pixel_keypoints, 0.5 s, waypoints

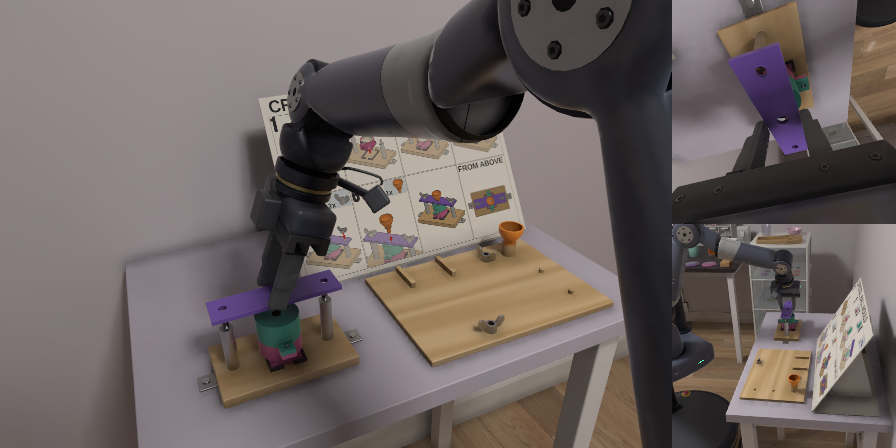R -73 74 588, -29 90 33, 38 43 -82, 39. Camera 450, -5 -88 -47

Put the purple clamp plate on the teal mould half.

R465473511432593503443626520
